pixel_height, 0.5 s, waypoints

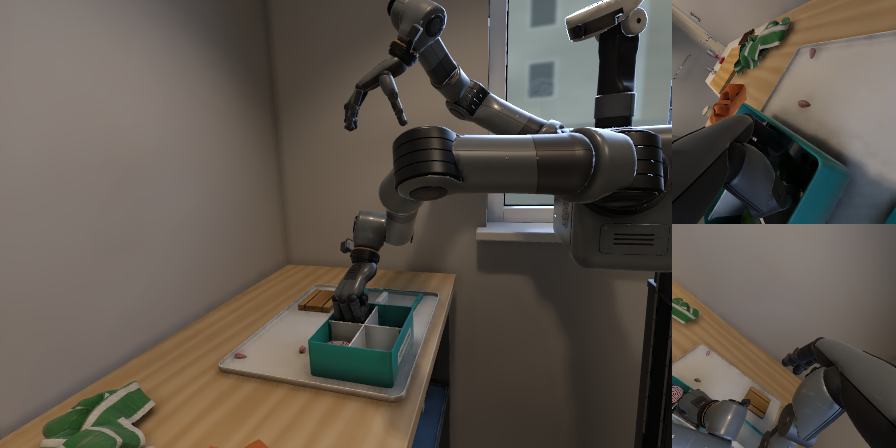R 89 -50 903, 0 100 0, -94 0 35, 96, tips 17 -13 122, 29 106 123, 6 107 125, -18 107 121. L 23 384 824, 19 98 -5, 65 -9 75, 13, tips 17 -26 123, 25 -67 125, 6 -45 64, -14 -42 57. Base. Camera 427, -1 19 98, 100 6 0

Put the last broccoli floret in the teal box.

R374121477 L356326039500500500487t501493499i499508498m500500500r500500500 B500500500
